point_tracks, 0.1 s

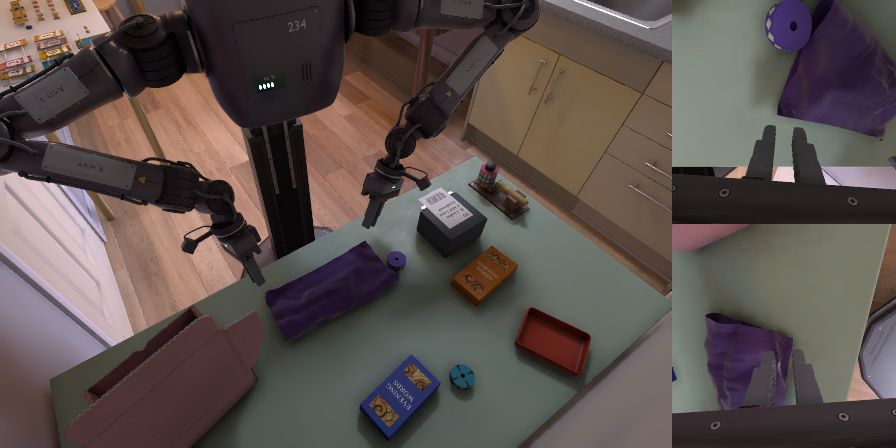R -175 119 876, 33 83 45, -57 -20 80, 16. L 83 -5 968, -30 86 42, -55 20 -81, 16. Base. Camera 805, -3 -63 -77
0: (231.7, 232.6, 0.822)
1: (259.4, 279.5, 0.862)
2: (252.8, 274.4, 0.890)
10: (385.9, 176.4, 0.918)
11: (365.1, 222.3, 0.954)
12: (372.1, 219.5, 0.983)
base: (0.000, 0.000, 0.000)

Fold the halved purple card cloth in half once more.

0: (231.0, 231.2, 0.818)
1: (258.9, 278.4, 0.858)
2: (252.3, 273.3, 0.886)
10: (386.2, 174.7, 0.915)
11: (365.3, 220.9, 0.950)
12: (372.4, 218.1, 0.979)
